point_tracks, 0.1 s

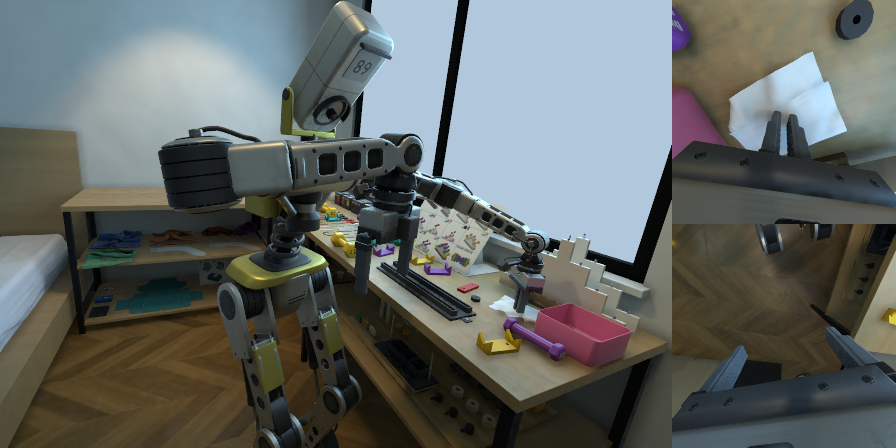R 82 90 575, -8 96 25, 69 -13 71, 110. L 552 251 1007, -8 96 26, 9 -25 96, 10. Base. Camera 471, 8 -96 -25
0: (390.9, 207.2, 0.544)
1: (358.6, 285.3, 0.528)
2: (403.1, 266.6, 0.621)
10: (527.1, 269.4, 0.976)
11: (516.0, 303.9, 1.021)
12: (520.3, 308.8, 0.993)
base: (0.000, 0.000, 0.000)

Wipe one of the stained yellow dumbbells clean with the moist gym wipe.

10: (527.1, 269.3, 0.976)
11: (516.3, 304.2, 1.019)
12: (520.0, 308.4, 0.995)
